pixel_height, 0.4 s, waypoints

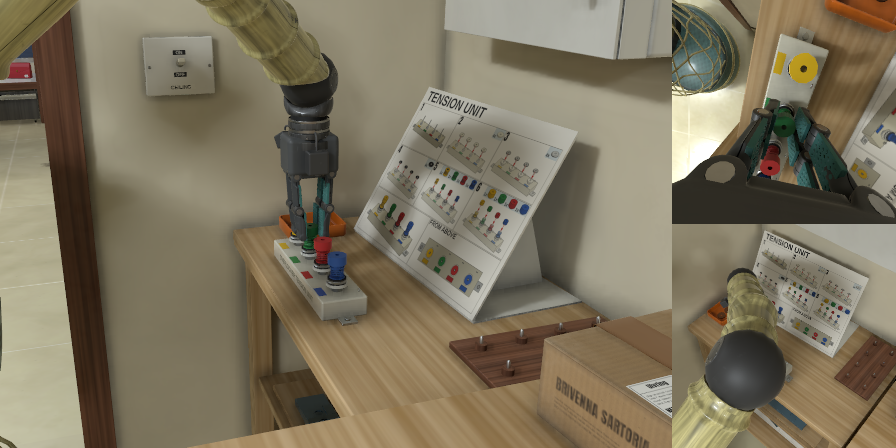R -40 396 1136, 0 100 0, 95 0 33, 23. Camera 443, 0 33 94, 100 0 0

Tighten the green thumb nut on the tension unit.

R309223049499464499514
